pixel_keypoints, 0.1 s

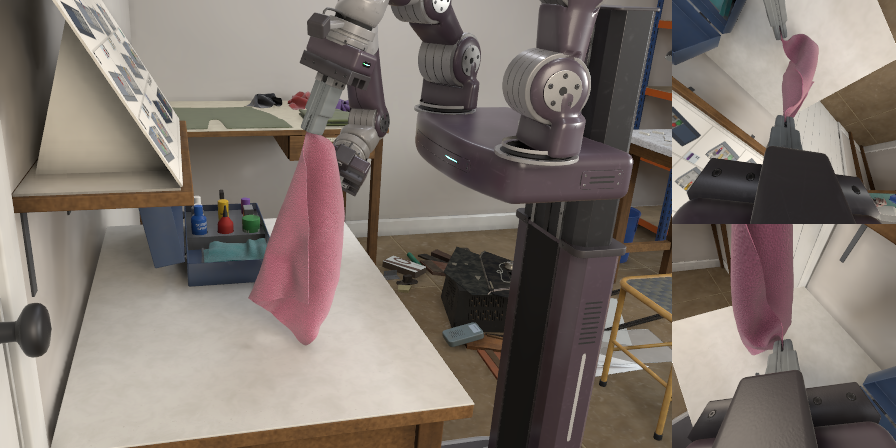R -36 -28 1115, -44 74 -51, -88 -47 8, 2. L -32 -146 955, -37 89 26, 72 45 -53, 2. Base. Camera 574, 3 -94 -35

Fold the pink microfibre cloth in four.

R511388494481467506473459505 L510239499485360500476354496 B500500500
